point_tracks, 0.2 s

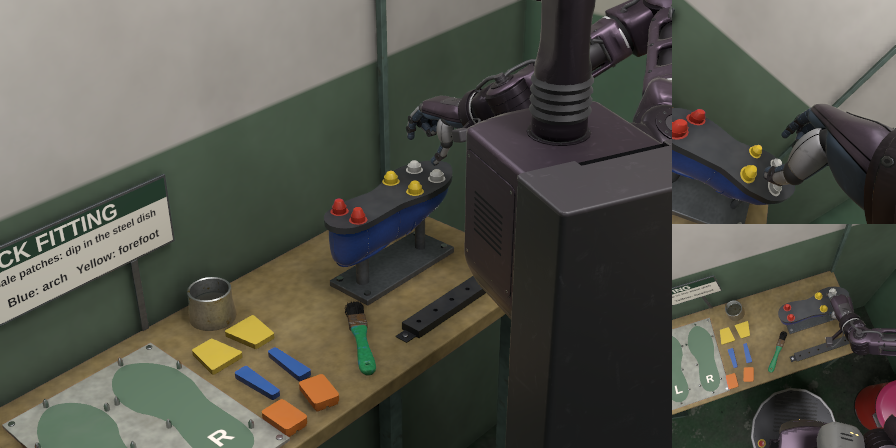R 138 -123 1626, -27 65 71, -59 -69 41, 31, tips 12 10 104, 13 68 105, 5 37 62, -8 34 55, -18 33 50. Base. Camera 959, -5 -86 -50
0: (449.0, 88.2, 1.540)
1: (432.7, 155.6, 1.616)
2: (412.6, 134.3, 1.636)
3: (0.012, 0.010, 0.104)
4: (0.013, 0.068, 0.105)
5: (0.005, 0.037, 0.062)
6: (-0.008, 0.034, 0.055)
7: (-0.018, 0.033, 0.050)
base: (0.000, 0.000, 0.000)

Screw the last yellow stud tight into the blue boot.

0: (461.0, 85.5, 1.528)
1: (437.7, 149.8, 1.607)
2: (415.8, 127.5, 1.621)
7: (-0.018, 0.033, 0.049)
